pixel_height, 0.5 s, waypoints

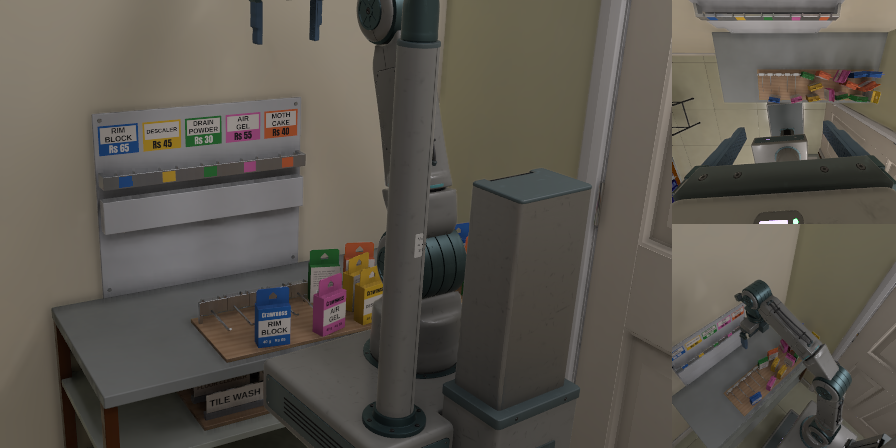R -82 229 1607, 0 100 0, 82 0 57, 110. Base. Camera 818, 1 34 94, 100 -3 0

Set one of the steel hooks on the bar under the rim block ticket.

R282049563501501501466 B500500500
